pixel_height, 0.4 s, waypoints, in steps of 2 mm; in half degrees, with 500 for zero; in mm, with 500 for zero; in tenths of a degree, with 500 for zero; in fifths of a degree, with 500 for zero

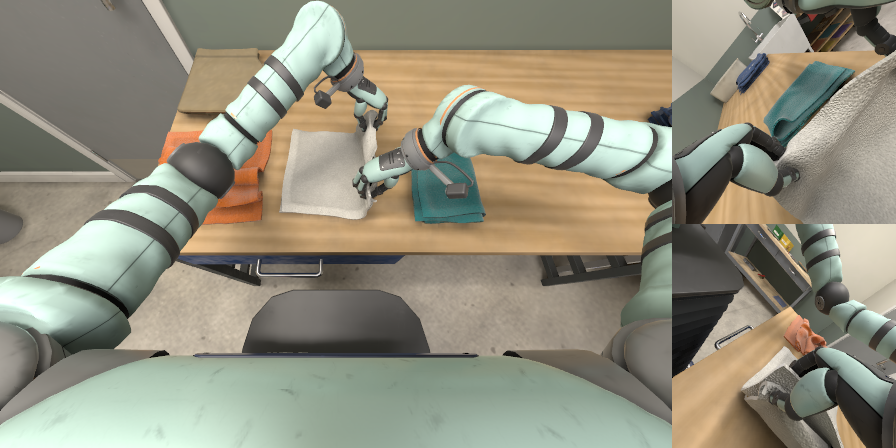R 71 400 225, -5 100 0, -100 -5 0, 3, tips 14 35 103, 18 51 105, 4 50 105. L 72 399 398, -1 100 1, -100 -1 0, 2, tips 15 -34 103, 19 -49 105, 5 -48 104. Base. Head 0 57. Camera 1284, 0 93 37, 100 0 0

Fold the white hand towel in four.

R356185453500500493497t504533479i498473486m500487494 L354119453499500490498t504465478i497526486m499512494 B500500500 E499500
